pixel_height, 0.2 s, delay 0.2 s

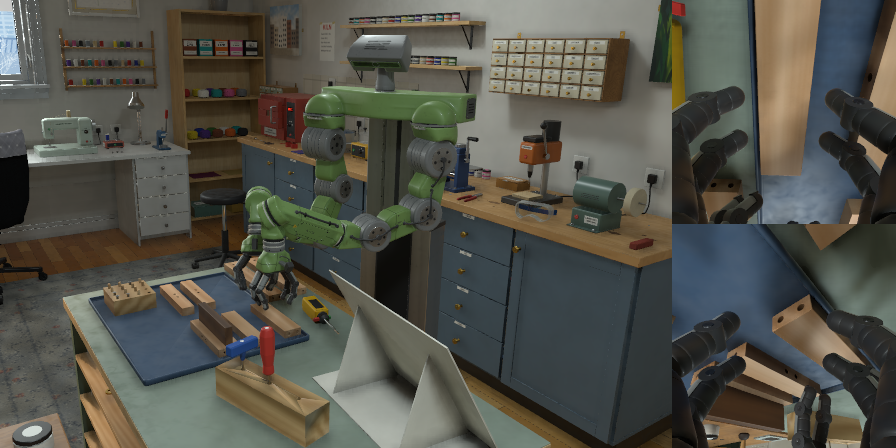R -223 675 1671, 0 91 -41, 100 -3 -7, 61, tips 19 -39 147, 18 39 147, -18 39 147, -18 -39 146. L -159 676 1566, 0 100 0, -82 0 -57, 57, tips 19 36 146, 18 -36 147, -18 -36 146, -18 37 146. Base. Camera 747, 0 28 96, 100 -2 0

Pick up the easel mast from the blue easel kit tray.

R255285072500500500499i500500500m500500500r500500500 L273307048500501500501t500500500i500500500m500500500r500500500 B500500500
